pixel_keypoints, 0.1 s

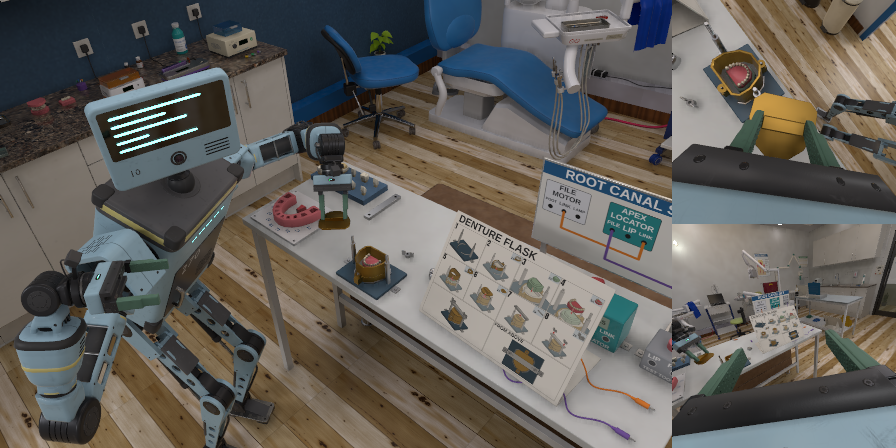R -347 111 1057, 99 -10 10, 13 48 -87, 110. L -6 -26 1622, 4 99 10, -99 3 12, 56. Base. Camera 1969, -9 -79 -61

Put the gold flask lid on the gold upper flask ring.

R259594500 L494428495489489492511485498 B500500500
